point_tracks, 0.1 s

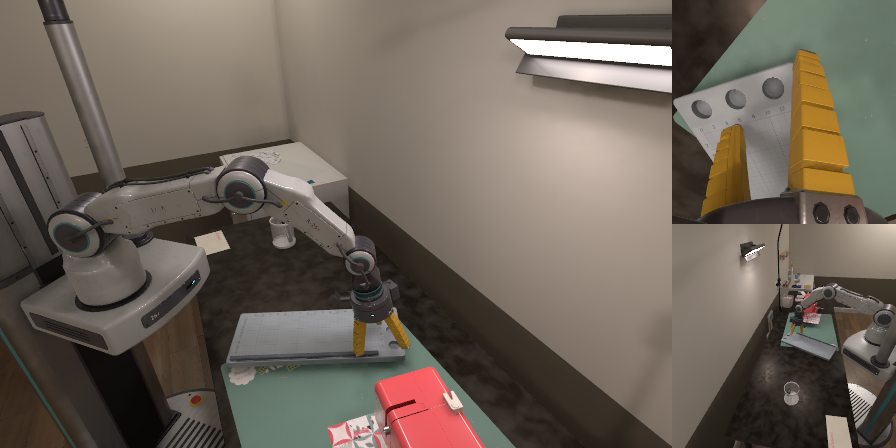R 106 273 902, 24 85 47, -3 48 -87, 91. Camera 726, -5 -87 -48
0: (370.3, 300.6, 0.846)
1: (378.5, 322.8, 0.950)
2: (382.2, 358.4, 0.853)

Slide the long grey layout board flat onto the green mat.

0: (352.7, 292.4, 0.868)
1: (365.0, 312.7, 0.977)
2: (365.9, 350.1, 0.872)
